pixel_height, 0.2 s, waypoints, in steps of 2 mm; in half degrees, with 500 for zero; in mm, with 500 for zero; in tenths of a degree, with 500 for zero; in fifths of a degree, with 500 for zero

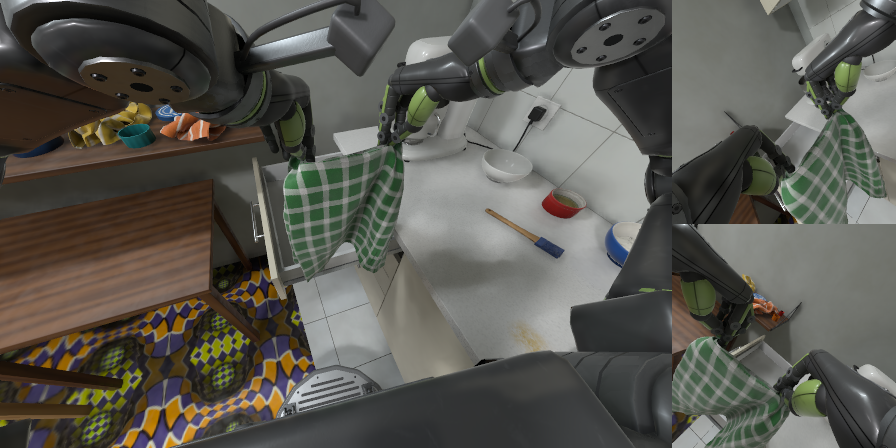R 84 182 313, -18 98 13, -51 -20 84, 0, tips 11 53 121, 23 56 127, 4 66 125, -12 53 120, -27 56 109. L -44 181 271, 11 98 18, -11 19 -98, 0, tips 10 -55 118, 22 -48 125, 5 -69 124, -13 -55 122, -28 -56 109. Base. Head -12 50. Camera 1422, 0 77 64, 100 0 0

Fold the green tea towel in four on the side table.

R390142620500500500500t508521489i496477490m500495498r500499500l500500500 L303157620500500500500t509485491i497519491m500503499r500500500 B500500500
